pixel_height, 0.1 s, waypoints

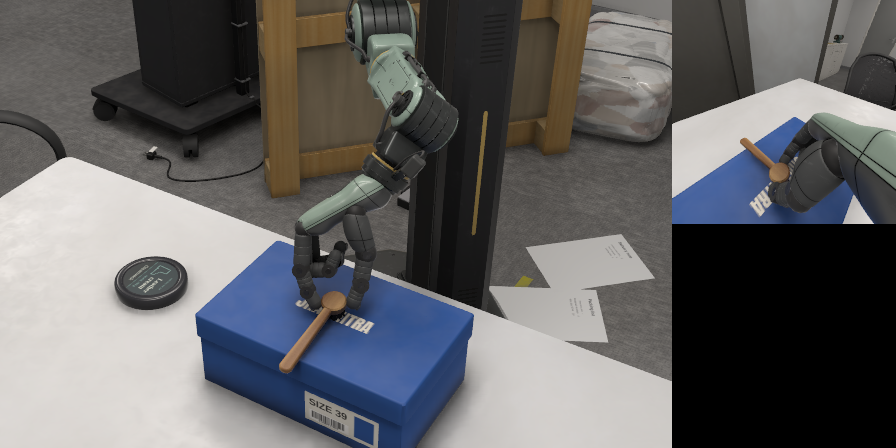R -4 851 1020, 2 86 -50, -99 7 9, 18, tips 19 29 149, 21 79 150, 8 53 90, -13 48 80. Camera 1000, 0 58 81, 100 0 0

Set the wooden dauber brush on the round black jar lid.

R331295149501499500482t502519495i503483495m500499496r500500495
